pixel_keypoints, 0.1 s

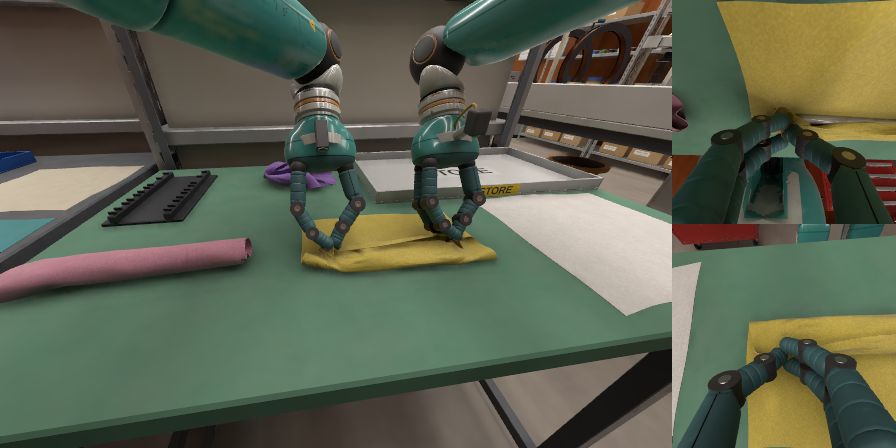R 158 6 329, 8 100 -1, -99 8 -11, 0, tips 0 -5 146, 12 4 147, -12 6 148. L -10 17 305, 9 100 -2, 99 -8 11, 0, tips 0 9 145, 12 -3 146, -12 -2 146. Base. Head -9 31. Camera 201, 0 -85 -52

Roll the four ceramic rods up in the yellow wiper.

R606376502621504504605506502t500512494i500491495m500488495 L483380503498517504482519504t500489495i500507497m500508496 B500500500
